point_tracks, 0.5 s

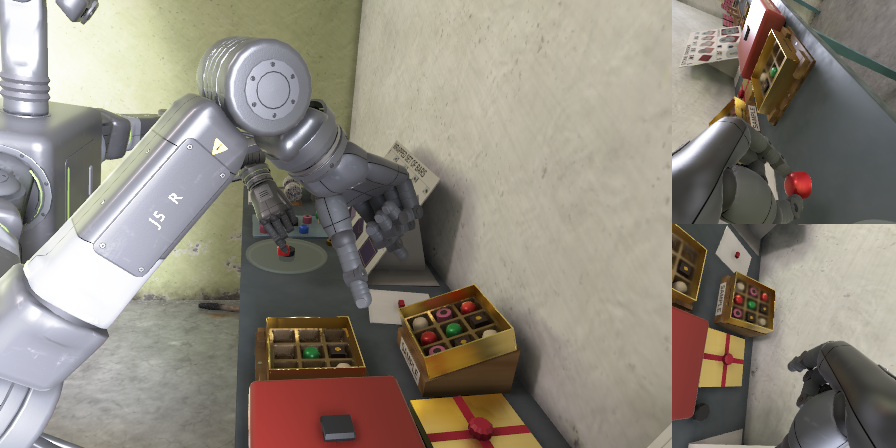R 47 46 499, 40 91 11, 42 -29 86, 72, tips 15 -12 123, 16 105 124, 6 44 75, -10 40 66, -21 39 60. L -118 45 1117, 38 83 41, -23 -34 91, 10, tips 15 -29 124, 15 -64 125, 6 -45 65, -10 -42 58, -22 -41 53. Base. Camera 542, 8 -93 -35
0: (333.7, 157.8, 0.486)
1: (365.8, 288.0, 0.460)
2: (397.0, 253.5, 0.539)
3: (0.015, -0.012, 0.123)
4: (0.016, 0.105, 0.124)
5: (0.006, 0.044, 0.075)
6: (-0.010, 0.040, 0.066)
7: (-0.021, 0.039, 0.060)
10: (257.7, 197.1, 1.068)
11: (280.9, 240.6, 1.130)
12: (282.7, 245.7, 1.103)
13: (0.015, -0.029, 0.124)
14: (0.015, -0.064, 0.125)
15: (0.006, -0.045, 0.065)
16: (-0.010, -0.042, 0.058)
17: (-0.022, -0.041, 0.053)
base: (0.000, 0.000, 0.000)

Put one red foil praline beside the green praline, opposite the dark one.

0: (334.3, 158.4, 0.485)
1: (366.5, 288.8, 0.459)
2: (397.5, 254.2, 0.538)
4: (0.016, 0.106, 0.124)
5: (0.006, 0.043, 0.075)
7: (-0.022, 0.039, 0.061)
10: (255.4, 222.9, 0.928)
11: (282.6, 272.8, 0.983)
12: (283.6, 277.2, 0.964)
13: (0.016, -0.036, 0.123)
14: (0.016, -0.057, 0.124)
17: (-0.021, -0.041, 0.053)
